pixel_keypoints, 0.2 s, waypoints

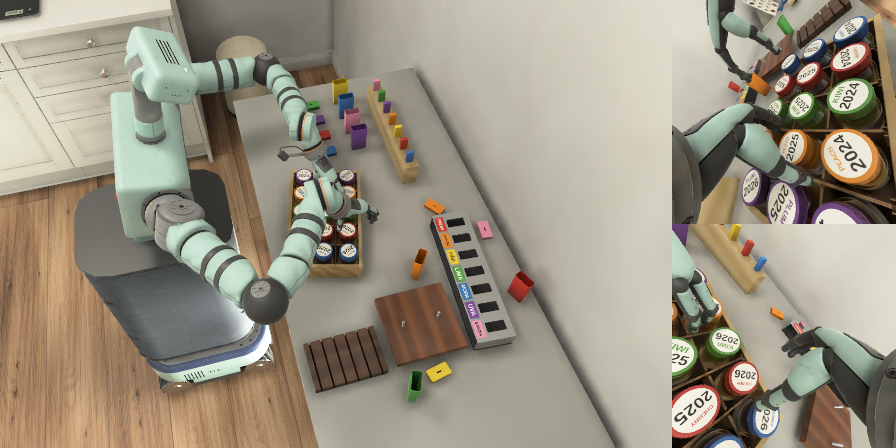R 49 -3 1428, -1 56 83, 93 -29 21, 72, tips 12 -3 105, 18 81 106, 3 81 105. L -26 -89 1548, 0 57 82, -71 -58 41, 72, tips 12 3 105, 18 -82 105, 3 -81 106. Base. Camera 2158, 0 -57 -82

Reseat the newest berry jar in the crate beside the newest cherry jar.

R520454500500505499536488500i500500500m500500500 L489407498478436499503465497i500500500m500500500 B500500500
